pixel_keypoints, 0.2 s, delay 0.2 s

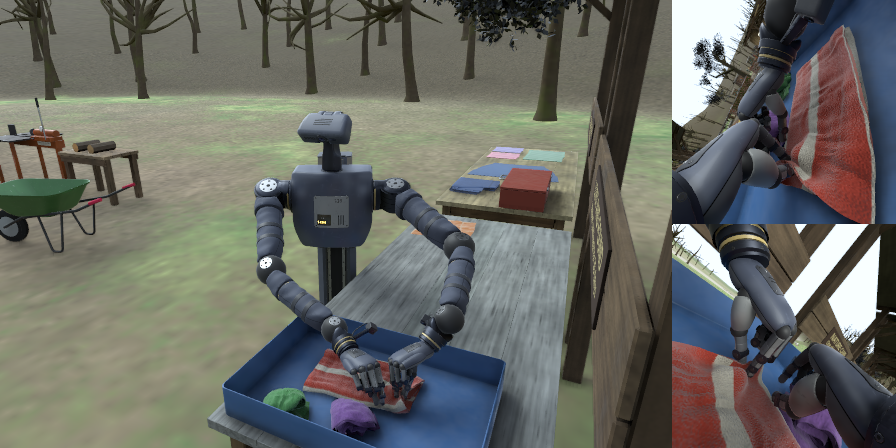R 104 428 1083, 30 92 -27, 34 -37 -87, 5, tips 15 32 124, 16 61 126, 6 43 75, -10 40 66, -22 39 60. L 160 421 1109, -11 99 -1, 97 11 20, 0, tips 14 -37 125, 16 -53 126, 6 -45 63, -10 -43 56, -22 -42 51. Base. Camera 1616, -2 -94 -34

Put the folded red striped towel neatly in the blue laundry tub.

R527692501539765504544764498t500500500i500500500m500500500r500500500l500500500 L568679497t506458477i509541474m500500500r500500500l501501500
